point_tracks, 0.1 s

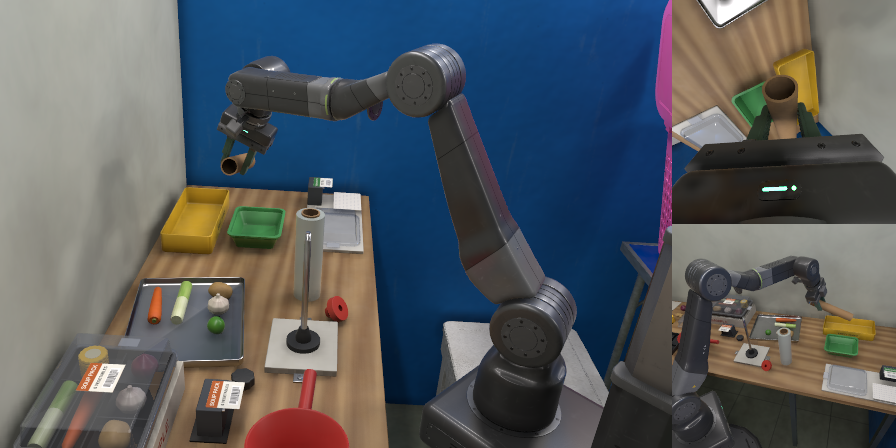R -219 -131 1375, -38 68 63, -88 -47 -2, 36. Base. Camera 762, 6 -89 -45
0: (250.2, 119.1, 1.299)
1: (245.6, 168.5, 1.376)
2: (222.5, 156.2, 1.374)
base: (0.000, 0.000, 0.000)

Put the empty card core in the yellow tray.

0: (240.7, 137.3, 1.343)
1: (238.4, 179.9, 1.430)
2: (217.2, 171.3, 1.424)
